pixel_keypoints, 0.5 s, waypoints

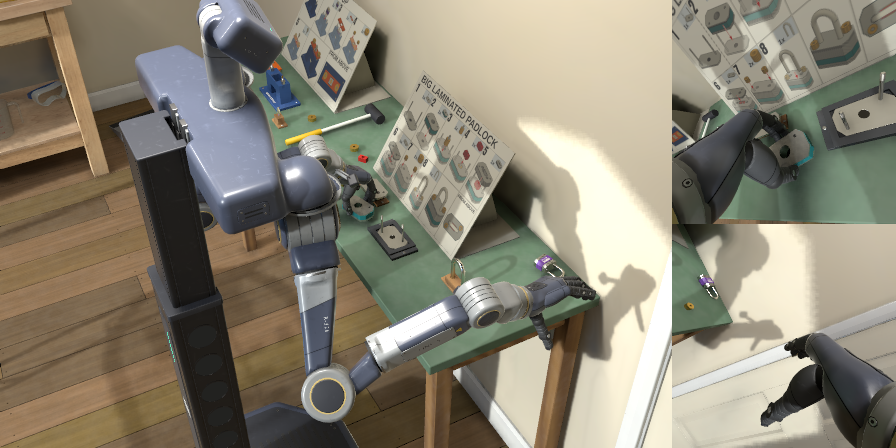R 430 179 1562, 61 64 47, 57 -77 29, 96, tips 15 -12 123, 21 106 124, 4 106 125, -13 107 122, -28 104 102. L 57 -47 2091, 5 77 64, -76 45 -48, 43, tips 15 -18 124, 24 -76 125, 7 -76 125, -10 -40 60, -21 -40 54. Base. Camera 1346, -5 -76 -64

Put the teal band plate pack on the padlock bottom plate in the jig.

R693582500t500500500r500500500 L531387460524453464539442459t502478495i499512498m500512497r500499497l500500497 B500500500
